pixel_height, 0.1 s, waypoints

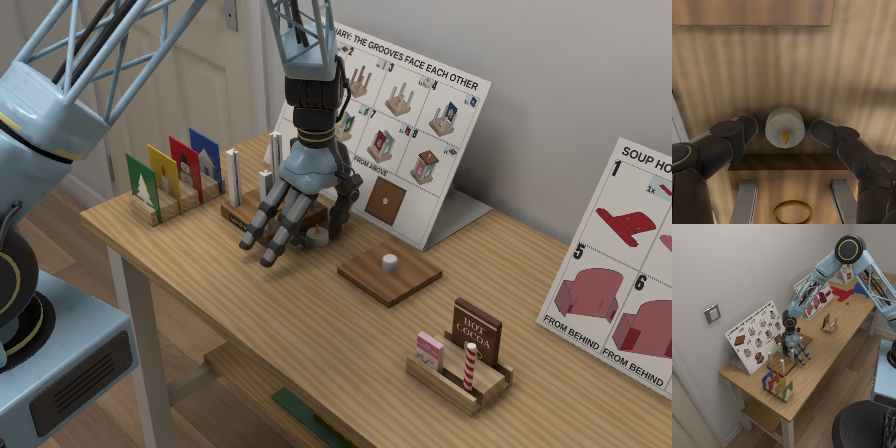R -38 852 1219, 0 100 -1, -78 -1 -62, 50, tips 0 -38 176, 30 125 157, 0 35 178, -30 125 157. Camera 875, 0 57 82, 100 1 0

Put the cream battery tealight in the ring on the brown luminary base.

R318230022500500500489t500505500i500500500m500493500r500500500
